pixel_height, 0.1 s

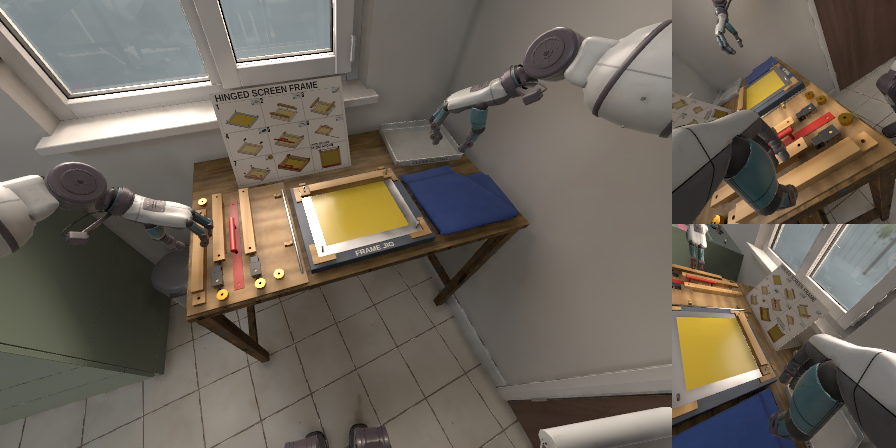R 314 417 590, 0 100 -1, -82 1 57, 50, tips 22 23 153, 30 93 155, 6 93 154. L -390 569 359, 0 100 0, -96 0 -29, 39, tips 21 -29 153, 30 -88 155, 5 -88 154. Base. Head -8 54. Camera 641, 0 80 59, 100 0 0

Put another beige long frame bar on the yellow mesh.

R449140224500500500501i500500500m500501500 L190242069500500500500t500500500i500500500m500500500 B500500500 E500500
